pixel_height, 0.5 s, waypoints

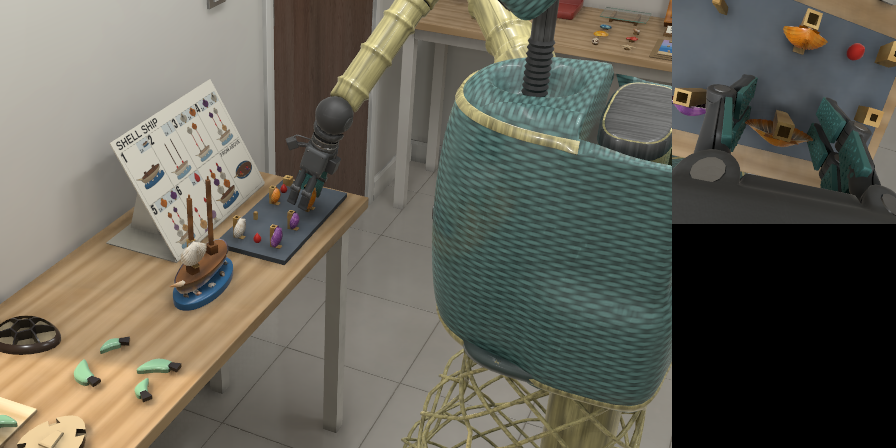R -51 1074 1981, -29 95 12, 40 1 92, 64. Base. Camera 1134, 1 50 86, 100 -2 0

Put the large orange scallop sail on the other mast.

R297171138501502497491 B500500500
